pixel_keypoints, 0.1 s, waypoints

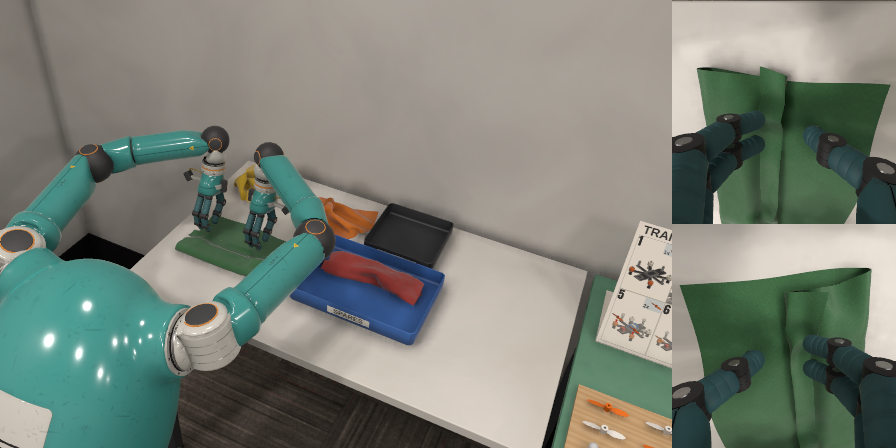R -199 42 1695, -14 89 44, -45 34 -83, 31, tips 0 -25 145, 12 24 147, -12 24 147. L -340 -6 1737, -14 89 44, 40 -36 85, 31, tips 0 25 145, 12 -23 146, -12 -24 146. Base. Camera 1163, 5 -77 -64

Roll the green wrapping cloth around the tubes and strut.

R430456503433509507424519512t500500500i500500500m500500500 L379430503383482507375493512t500500500i500500500m500500500 B500500500
